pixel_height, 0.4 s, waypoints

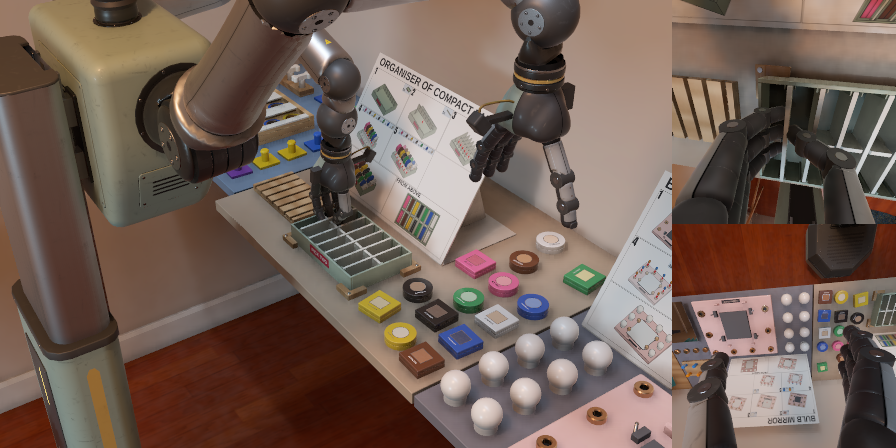R 225 595 980, 0 100 0, -53 0 85, 126, tips 0 -75 145, 23 74 147, 0 74 147, -23 74 147. L -35 974 1523, -6 99 10, 53 12 -84, 0, tips 0 11 144, 23 -6 146, 0 -6 146, -23 -5 146. Base. Camera 1020, -2 55 84, 100 3 0

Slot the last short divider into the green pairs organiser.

R526188425500500500500i500500500m500500500r500500500 L333216042t500501500i500500501m500500501r500500501 B500500500
